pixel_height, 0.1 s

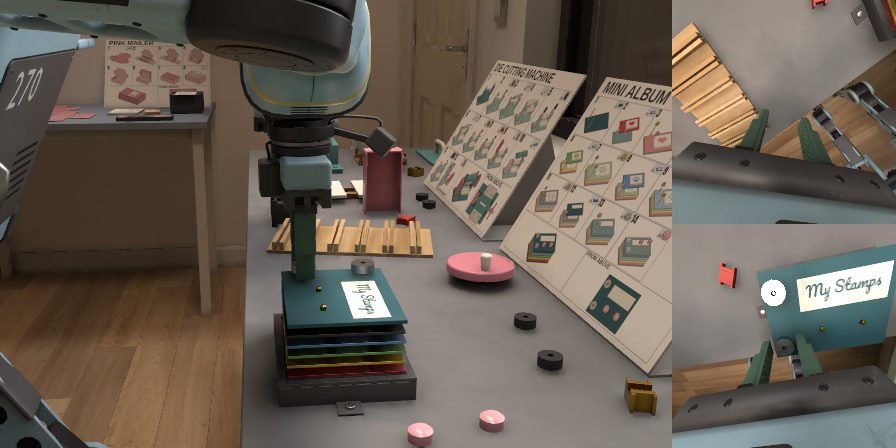R -35 254 744, 0 100 0, 16 0 -99, 33. L -53 217 974, 0 100 -1, -74 -1 -68, 42. Base. Camera 348, 0 27 96, 100 0 0

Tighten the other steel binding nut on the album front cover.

R302260094499446500500 L296181130500500500500 B500500500
